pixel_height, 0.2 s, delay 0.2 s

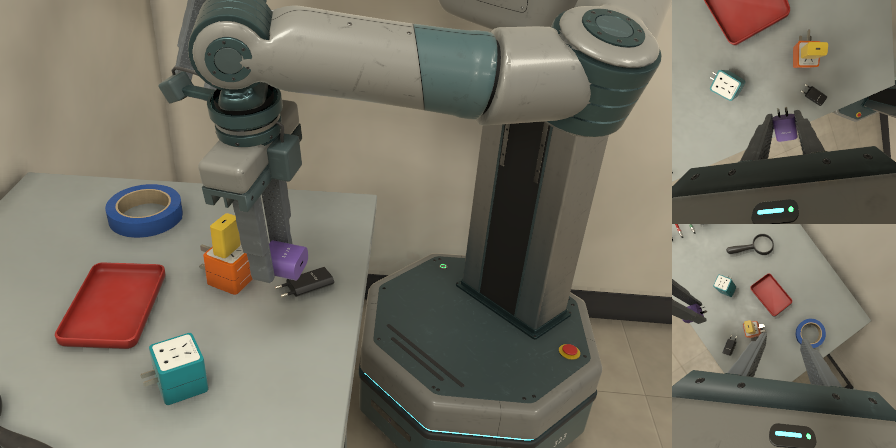R -179 348 834, -31 92 -25, -64 -1 77, 64. L -72 462 615, 7 99 10, 36 -12 93, 39. Camera 588, 0 56 83, 100 0 0

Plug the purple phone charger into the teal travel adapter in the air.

R247095231478497528500 L276222148502462491490
